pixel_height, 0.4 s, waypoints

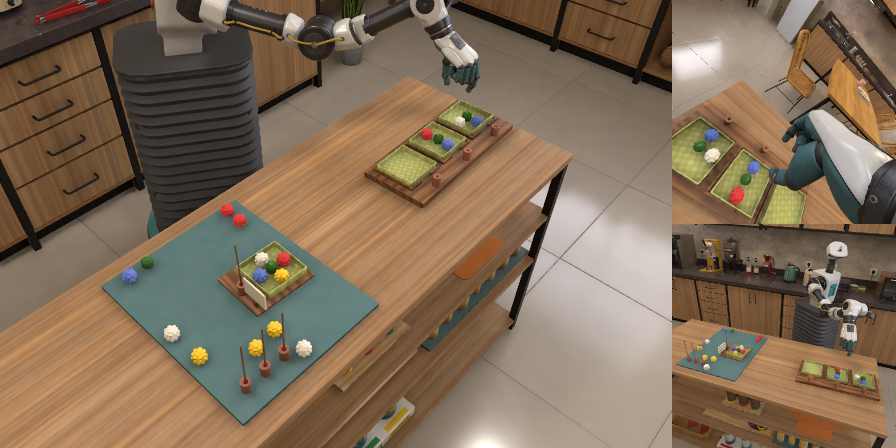R 307 883 1381, 0 100 0, 82 0 -57, 28, tips 15 17 125, 15 76 125, 7 43 74, -10 40 66, -22 39 59. Base. Camera 1095, 0 71 71, 100 0 0

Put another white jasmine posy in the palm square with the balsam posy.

R458083212500500500501t500499500i500501500m500500500r500500500l500500500 B457451436
